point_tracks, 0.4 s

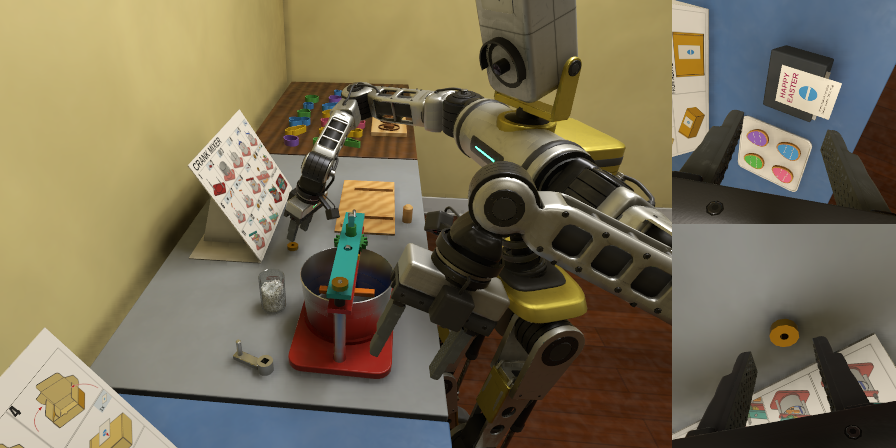R -98 18 1211, -26 71 66, -53 47 -71, 47. L 82 149 536, -37 83 41, 92 37 7, 64. Base. Camera 705, 0 -86 -52
0: (307.5, 195.2, 1.132)
1: (304.5, 223.9, 1.235)
2: (289.3, 236.3, 1.187)
10: (457.3, 270.2, 0.486)
11: (440.5, 366.7, 0.539)
12: (373.2, 340.6, 0.533)
base: (0.000, 0.000, 0.000)

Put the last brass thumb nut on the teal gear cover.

0: (292.5, 186.0, 1.150)
1: (298.7, 220.5, 1.242)
2: (285.0, 232.8, 1.192)
10: (457.1, 270.2, 0.486)
11: (440.4, 366.7, 0.539)
12: (372.9, 340.6, 0.532)
